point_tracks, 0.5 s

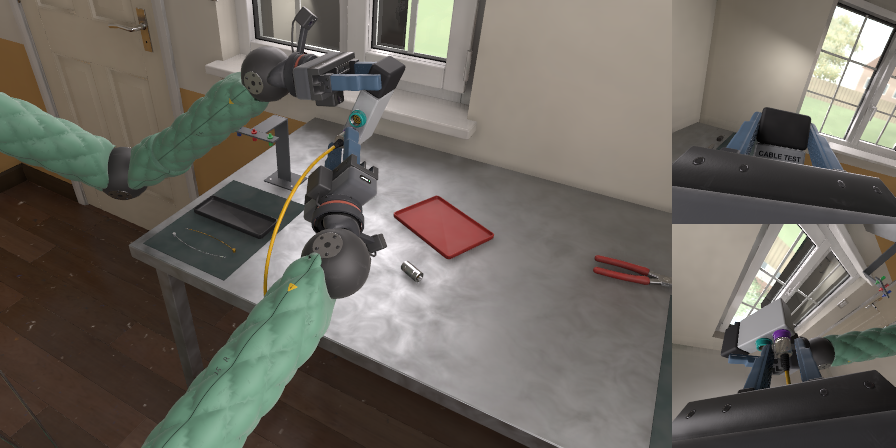R 10 -118 790, 5 -80 59, -59 45 67, 31. L 68 -215 772, 86 15 -48, -49 46 -74, 60. Camera 1578, 0 -80 -60
0: (337.9, 207.0, 0.719)
1: (352.5, 133.8, 0.773)
2: (331.9, 152.5, 0.806)
10: (312.2, 74.1, 0.830)
11: (369.7, 82.3, 0.743)
12: (393.1, 68.4, 0.802)

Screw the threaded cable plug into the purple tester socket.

0: (350.8, 173.9, 0.683)
1: (341.4, 124.8, 0.775)
2: (343.4, 157.1, 0.800)
10: (312.5, 74.1, 0.830)
11: (371.7, 81.2, 0.746)
12: (392.1, 69.2, 0.798)
